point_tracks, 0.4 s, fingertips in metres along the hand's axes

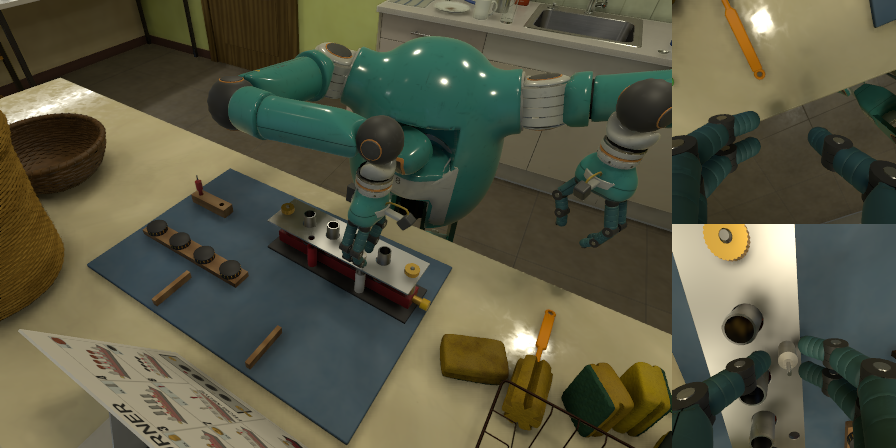R 51 51 778, -6 75 66, -60 50 -63, 21, tips 0 -19 145, 12 19 146, -12 19 146. L 425 7 741, -2 73 68, -53 -59 61, 37, tips 0 28 146, 12 -27 147, -12 -26 146. Base. Camera 683, 2 -74 -67
0: (370.1, 199.7, 0.699)
1: (368.8, 244.7, 0.791)
2: (356.5, 256.8, 0.765)
3 thumb: (0.000, -0.019, 0.145)
4 index: (0.012, 0.019, 0.146)
5 middle: (-0.012, 0.019, 0.146)
10: (607.5, 171.9, 0.659)
11: (561.7, 217.7, 0.758)
12: (590.4, 237.1, 0.723)
13 thumb: (0.000, 0.028, 0.146)
14 index: (0.012, -0.027, 0.147)
15 middle: (-0.012, -0.026, 0.146)
base: (0.000, 0.000, 0.000)

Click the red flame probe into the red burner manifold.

0: (365.1, 176.2, 0.676)
1: (364.5, 225.3, 0.768)
2: (351.4, 237.1, 0.742)
4 index: (0.012, 0.019, 0.147)
5 middle: (-0.012, 0.020, 0.146)
10: (607.4, 171.9, 0.659)
11: (561.6, 217.8, 0.758)
12: (590.2, 237.0, 0.723)
14 index: (0.012, -0.027, 0.146)
